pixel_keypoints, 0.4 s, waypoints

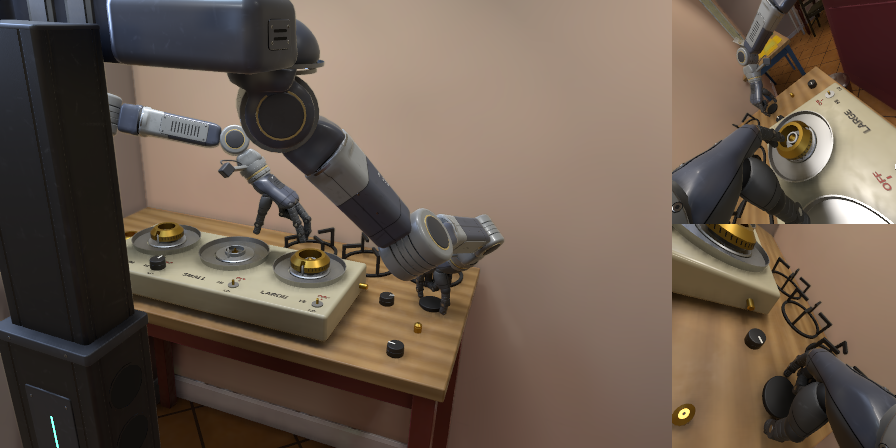R 225 180 1232, -3 93 37, -48 -34 81, 45, tips 15 6 124, 15 88 125, 6 44 74, -10 40 66, -21 39 60. L -131 22 1231, -3 92 38, -96 -13 24, 96, tips 15 12 123, 24 -106 124, 6 -106 126, -10 -40 62, -22 -40 56. Base. Camera 637, 3 -93 -37

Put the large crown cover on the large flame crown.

R599544500602621502586604497t500500500i500500500m499500500r500500500l500500500 L389419547368486537414491552t500500500i500500500m500500500r500500504l501500503 B500500500
